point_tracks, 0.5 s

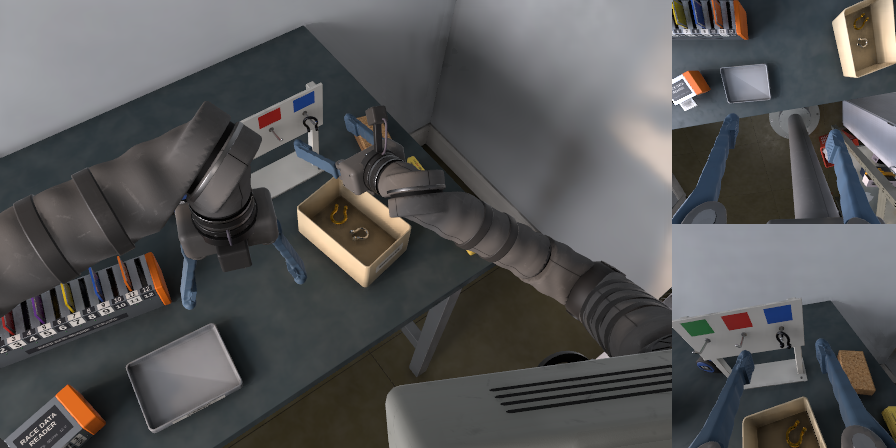R -15 -152 1030, -52 -44 73, 82 -47 31, 90. L -115 73 741, -1 53 85, 97 -21 14, 124. Camera 977, 1 -53 -85
0: (365.0, 160.7, 0.942)
1: (299.7, 149.6, 1.013)
2: (352.1, 122.5, 1.047)
10: (229.4, 231.4, 0.639)
11: (299.2, 268.4, 0.751)
12: (185.5, 294.2, 0.731)

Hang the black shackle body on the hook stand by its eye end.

0: (373.9, 166.5, 0.924)
1: (306.8, 154.7, 0.995)
2: (359.9, 127.0, 1.029)
10: (229.4, 231.5, 0.639)
11: (299.2, 268.4, 0.751)
12: (185.5, 294.3, 0.731)
